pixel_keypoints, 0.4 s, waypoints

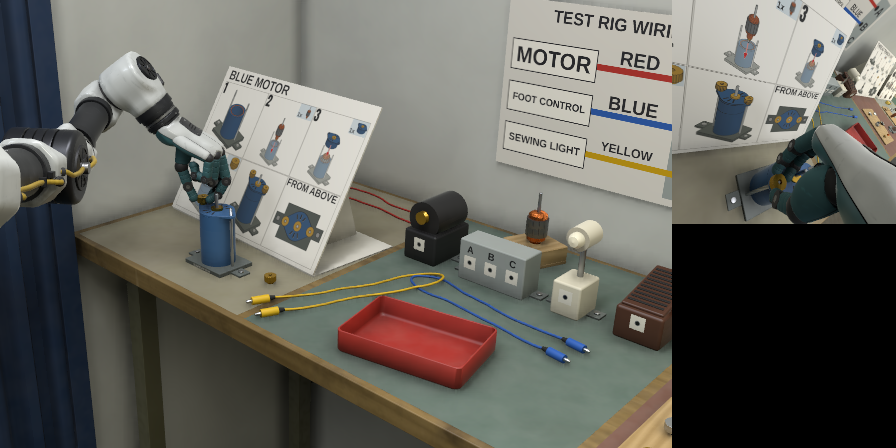R -224 -50 1442, -2 93 37, 100 1 2, 13, tips 14 32 124, 24 60 125, 6 60 125, -9 40 62, -21 39 56. Base. Camera 1477, 2 -93 -38

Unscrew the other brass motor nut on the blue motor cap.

R365351500362455497372452503t502510498i499495499m500496499r500500496l500500497 B500500500
